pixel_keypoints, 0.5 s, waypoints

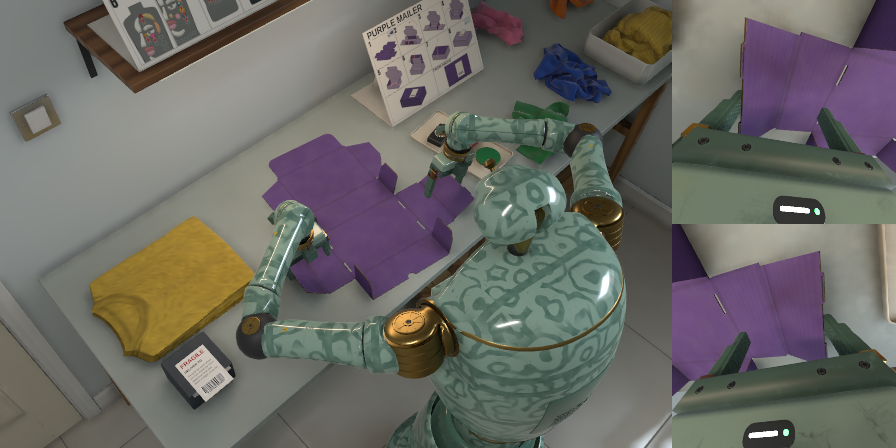R 296 -104 1791, -12 66 74, 82 -35 45, 101. L -70 98 1636, 12 52 85, 81 -54 22, 101. Base. Camera 1422, 0 -60 -80

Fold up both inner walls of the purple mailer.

R607390478575449467604439475 L476501493508507489474549503 B500500500
